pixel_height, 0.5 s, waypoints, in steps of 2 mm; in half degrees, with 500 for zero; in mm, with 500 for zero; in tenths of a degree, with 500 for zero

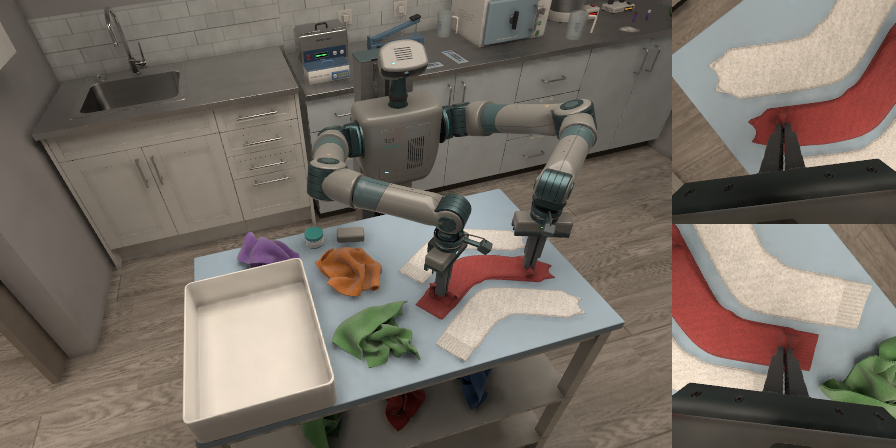R 211 886 728, 0 100 0, -65 0 -76, 4. L 461 886 806, 0 100 0, -99 0 14, 4. Base. Camera 1761, -5 66 75, 100 7 0

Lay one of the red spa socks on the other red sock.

R441293430500500500502 L527266430500500500502
